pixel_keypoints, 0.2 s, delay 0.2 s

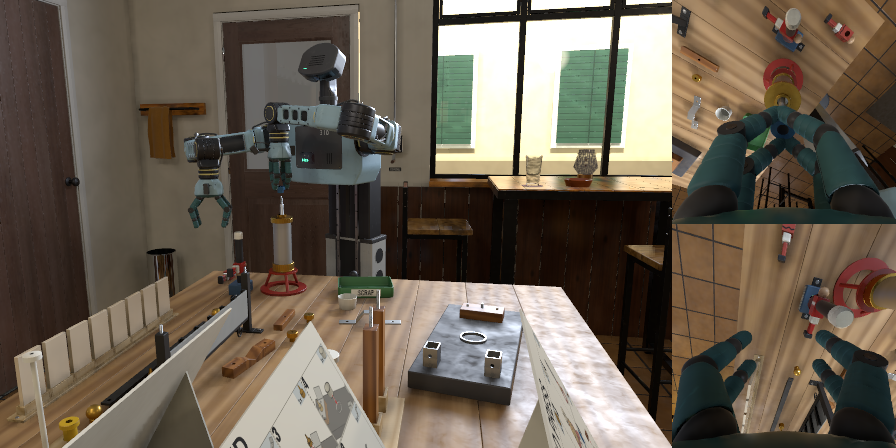R -380 -5 1591, 1 98 18, 100 -2 4, 66, tips 19 -41 131, 19 41 131, -19 41 131, -19 -41 131. L -173 -120 1633, 1 98 18, -34 -17 93, 0, tips 20 -2 130, 19 -8 132, -19 -2 130, -19 5 131. Base. Camera 514, -1 -98 -18

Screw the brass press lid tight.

R373438500359496500390496500i500500500m500500500r500500500 L444393501444451504446452499t499494497i500516493m500510495r500487494 B500500500
